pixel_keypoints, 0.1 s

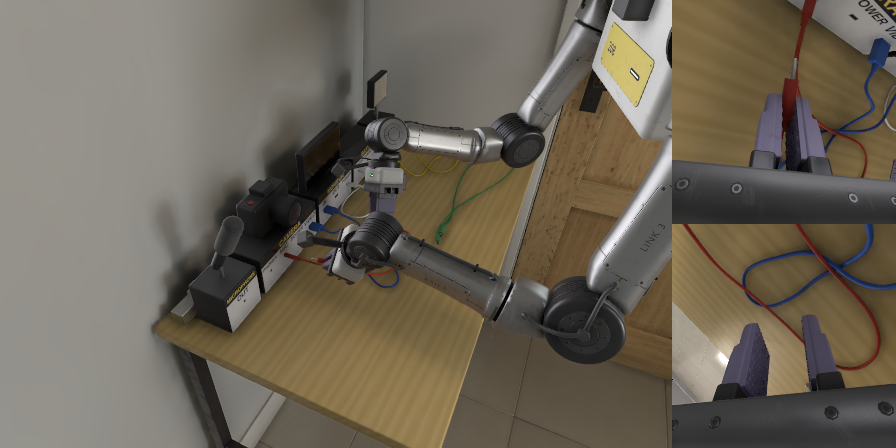R 98 -18 1009, -5 99 12, -29 -13 95, 30. L -4 80 928, -42 31 86, 27 -86 44, 8. Base. Camera 1493, -2 -78 -62

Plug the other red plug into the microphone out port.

R556403497559489507548483504 L506544476481570473477583473 B500500500
